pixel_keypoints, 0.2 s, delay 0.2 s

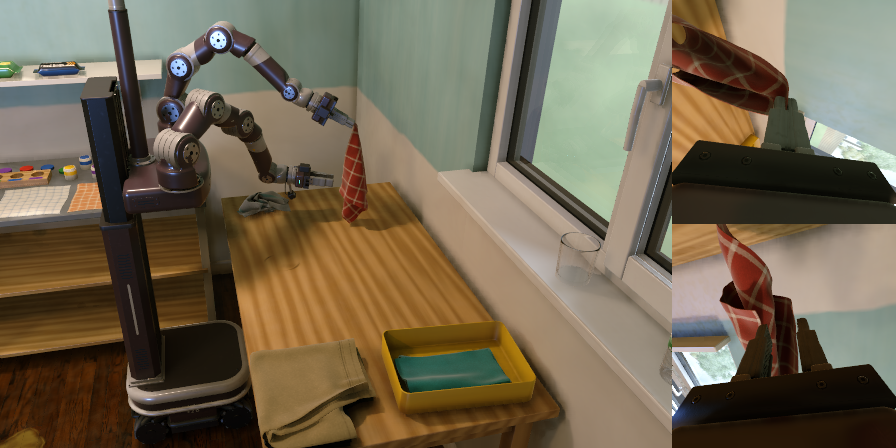R -21 -157 2161, 99 12 6, 0 -47 88, 32. L 48 -338 2009, 87 46 14, 47 -74 -47, 2. Base. Camera 1074, 1 -87 -49

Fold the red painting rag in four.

R467429501500439502500432498 L482322500514346501513350499 B500500500
